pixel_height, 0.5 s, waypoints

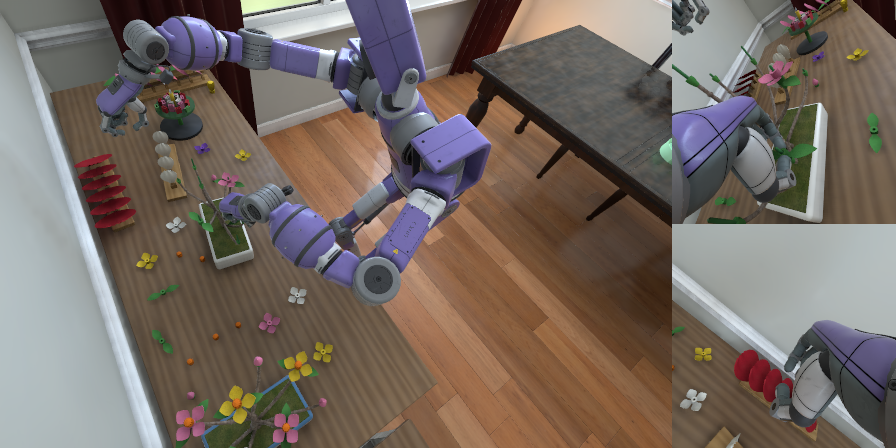R -448 629 661, -4 100 -3, -76 -5 -65, 9, tips 17 30 106, 17 65 108, 6 43 74, -10 40 66. L -176 795 529, -4 100 3, 83 5 -56, 1, tips 18 -35 106, 19 -57 108, 7 -43 69, -10 -41 62. Base. Camera 923, 9 83 56, 99 -11 0

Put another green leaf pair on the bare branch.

R129132294500500500499t500500501i500500500m500500500r500500499 L241221120500499501501t500501500i500499500m500500500r500500500 B499500500
